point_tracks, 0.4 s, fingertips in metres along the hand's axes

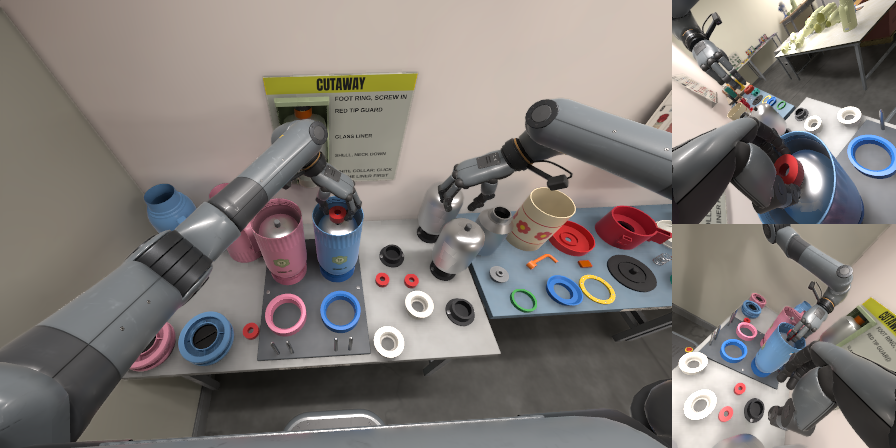R 285 -44 654, 0 61 79, -99 -12 9, 34, tips 17 21 123, 26 72 125, 6 72 125, -13 40 67. L 4 -30 744, 0 61 79, -98 -16 12, 38, tips 16 -19 123, 26 -74 125, 6 -73 124, -13 -42 56. Base. Camera 869, 0 -61 -79
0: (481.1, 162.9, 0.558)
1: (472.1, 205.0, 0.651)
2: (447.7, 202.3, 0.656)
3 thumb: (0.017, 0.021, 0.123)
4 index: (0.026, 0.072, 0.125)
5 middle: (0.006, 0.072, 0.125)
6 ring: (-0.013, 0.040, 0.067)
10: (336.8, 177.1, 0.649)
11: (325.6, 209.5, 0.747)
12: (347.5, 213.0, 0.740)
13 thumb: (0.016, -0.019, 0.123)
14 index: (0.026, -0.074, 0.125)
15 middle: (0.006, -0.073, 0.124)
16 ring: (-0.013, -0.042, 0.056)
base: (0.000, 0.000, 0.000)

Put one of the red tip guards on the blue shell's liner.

0: (481.3, 162.9, 0.558)
1: (472.4, 205.0, 0.651)
2: (447.7, 202.3, 0.656)
3 thumb: (0.017, 0.022, 0.124)
5 middle: (0.006, 0.073, 0.125)
6 ring: (-0.013, 0.040, 0.066)
10: (336.8, 183.9, 0.666)
11: (328.5, 215.1, 0.763)
12: (344.5, 217.7, 0.758)
13 thumb: (0.019, -0.035, 0.121)
14 index: (0.025, -0.065, 0.123)
15 middle: (0.006, -0.066, 0.123)
16 ring: (-0.013, -0.043, 0.056)
